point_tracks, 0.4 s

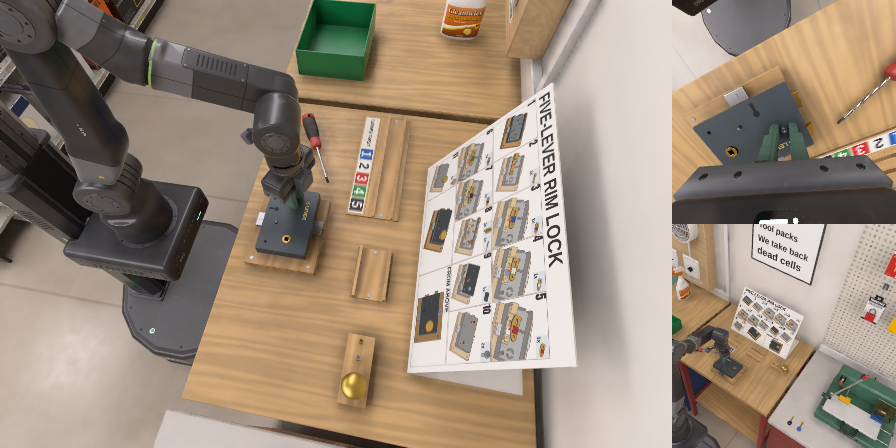R -85 -54 843, 5 47 88, 52 -77 38, 14. Base. Camera 1672, -4 -47 -88
0: (286.0, 163.7, 0.737)
1: (290.3, 203.7, 0.837)
2: (299.2, 191.8, 0.850)
base: (0.000, 0.000, 0.000)

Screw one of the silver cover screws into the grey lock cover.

0: (286.5, 163.6, 0.737)
1: (298.0, 203.8, 0.836)
2: (292.0, 191.5, 0.851)
